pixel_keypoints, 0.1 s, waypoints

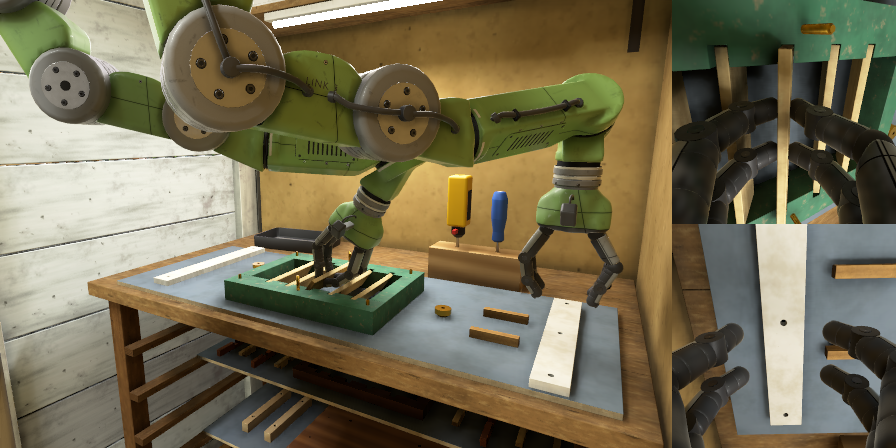R 333 94 640, 0 98 20, -86 -10 50, 55, tips 18 -36 146, 18 35 146, -18 36 146, -18 -36 147. L -11 92 810, -44 80 42, -74 -58 34, 3, tips 18 9 147, 18 -10 147, -18 -10 147, -18 10 146. Base. Camera 310, -1 -98 -20

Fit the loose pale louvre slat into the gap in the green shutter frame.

R735474499758602497697588501t500500500i500499500m500501500r500500500 L502500529481583514488589515t500492496i500511495m500510496r500490495 B500500500
